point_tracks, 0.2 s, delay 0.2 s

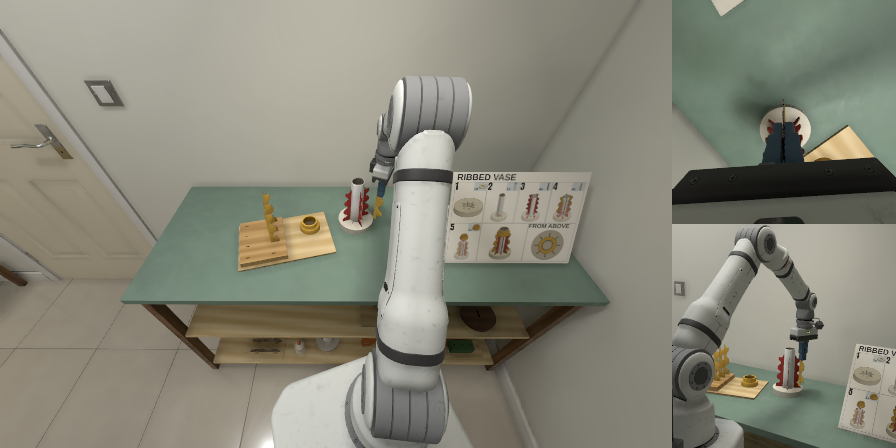R 150 -105 868, 0 69 72, -40 66 -64, 2. Camera 1525, 0 -70 -72
0: (385.2, 160.1, 0.782)
1: (381.2, 189.5, 0.875)
2: (379.2, 193.4, 0.861)

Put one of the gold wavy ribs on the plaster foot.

0: (372.2, 160.9, 0.807)
1: (369.4, 189.6, 0.899)
2: (367.5, 193.0, 0.886)
